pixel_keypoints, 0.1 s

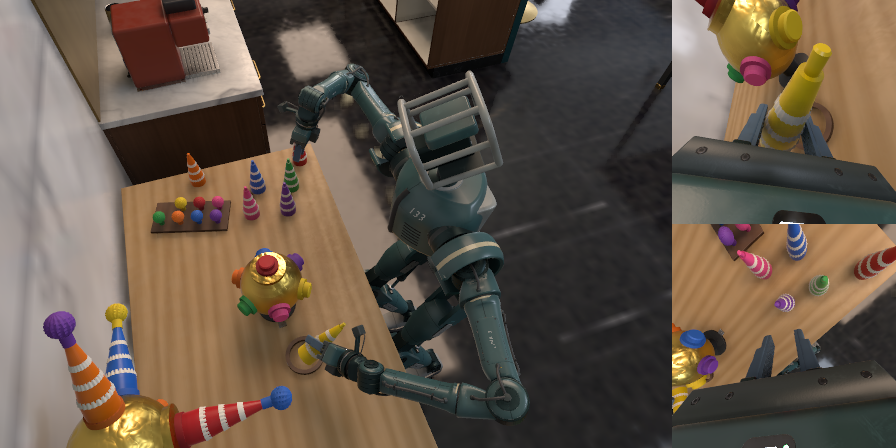R -117 -219 1472, -23 63 74, 29 -69 67, 29. L -50 317 1254, -63 -20 75, 64 40 65, 46. Base. Camera 1334, -1 -59 -81

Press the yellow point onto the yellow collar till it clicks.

R469350500 L514690511493668510481653517 B500500500
